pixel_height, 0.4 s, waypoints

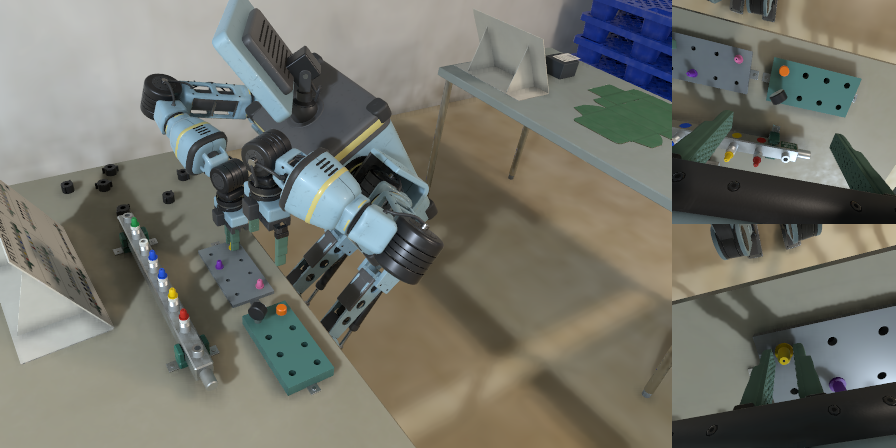R -198 965 1167, 0 100 0, 53 0 -85, 22. L -83 737 899, 0 100 0, 52 -1 -85, 110. Base. Camera 994, 5 60 80, 100 -8 0

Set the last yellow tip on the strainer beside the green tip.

R231240035500500500487 L266241257 B500500500
